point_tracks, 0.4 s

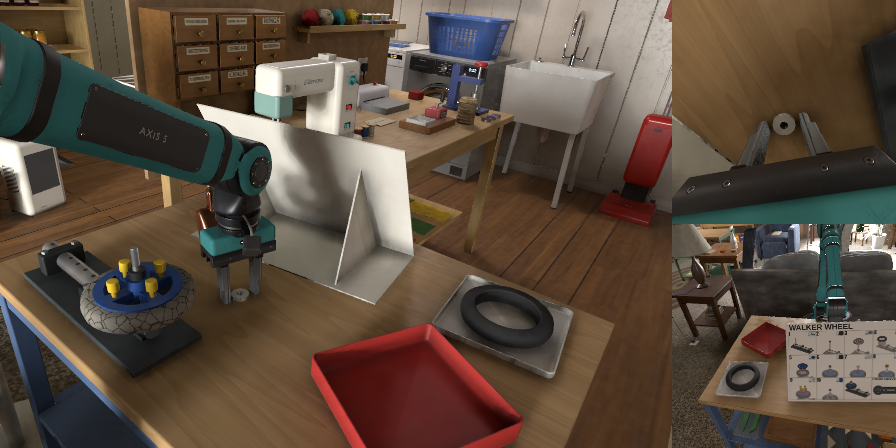R -162 112 807, -7 89 45, -80 22 -56, 43. Camera 488, 7 -89 -45
0: (237.5, 226.4, 0.753)
1: (255.7, 284.0, 0.824)
2: (221.9, 295.0, 0.789)

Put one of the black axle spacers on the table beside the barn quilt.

0: (238.1, 221.3, 0.749)
1: (256.5, 279.6, 0.821)
2: (222.0, 290.6, 0.785)
